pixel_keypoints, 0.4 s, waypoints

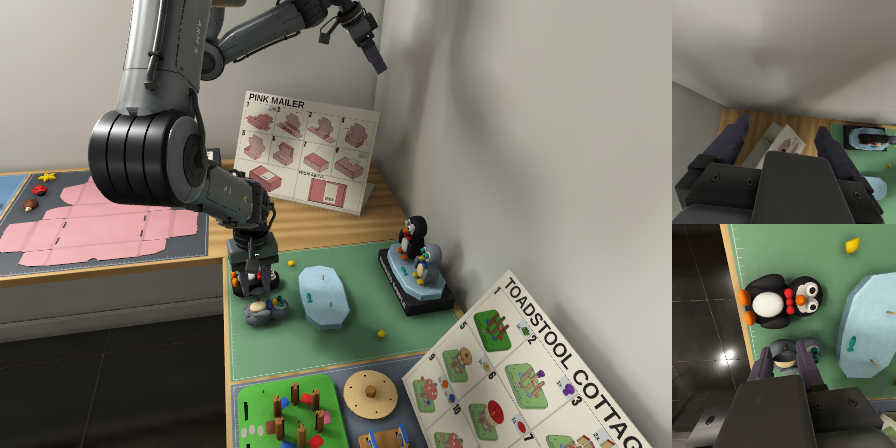R -173 133 938, -4 81 59, 93 -18 31, 34. L 108 -436 1172, 52 64 57, 15 59 -79, 94. Base. Camera 1514, 5 -81 -59

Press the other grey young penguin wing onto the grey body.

R417536511415601516425598505
